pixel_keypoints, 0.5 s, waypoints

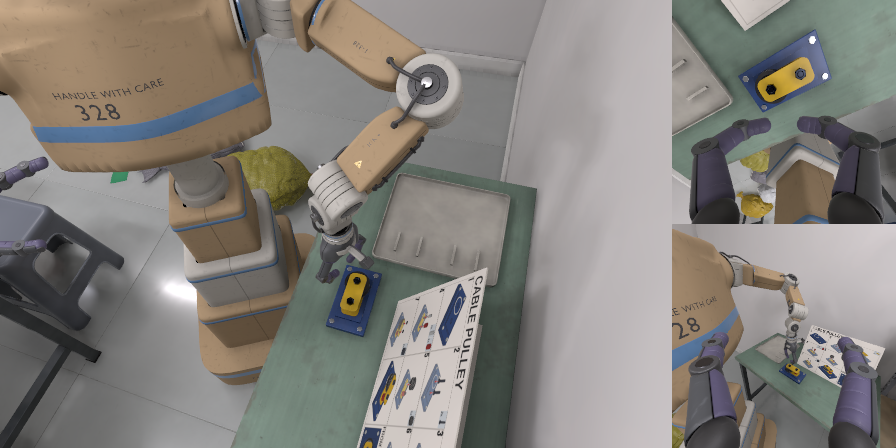R -411 -28 614, 95 -28 17, 32 78 -53, 126, tips 0 -74 146, 0 74 147. L 16 95 966, 9 54 84, -69 64 -34, 27, tips 0 22 130, 0 -21 130. Base. Camera 993, -8 -53 -84

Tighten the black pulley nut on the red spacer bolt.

R122505499203412500200533500 L499503496492563493515531501t500512502i500488502 B501500500
